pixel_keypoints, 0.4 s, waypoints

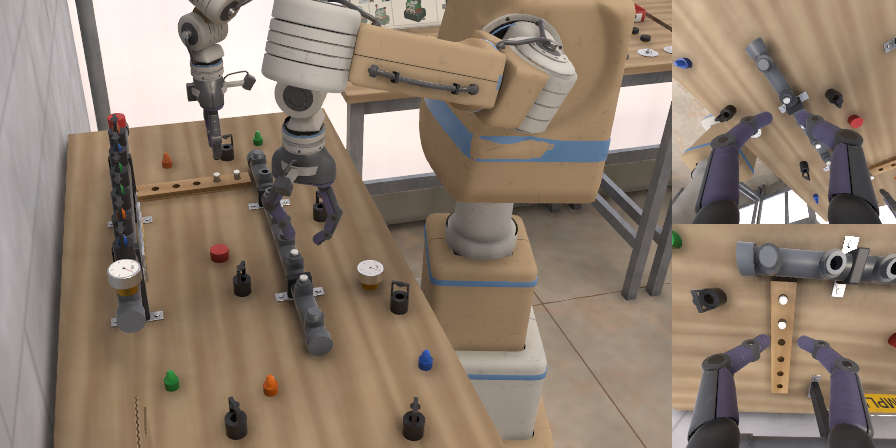R -233 -148 1554, 0 83 55, 27 53 -80, 31, tips 0 -24 146, 0 24 147. L -47 13 1202, -2 83 56, -96 -17 22, 27, tips 0 22 146, 0 -21 147. Base. Camera 840, 1 -83 -56

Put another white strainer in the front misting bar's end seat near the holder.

R375325513379401511382418515t500500500i500500500 L474421439459527443490536442t500500500 B500500500
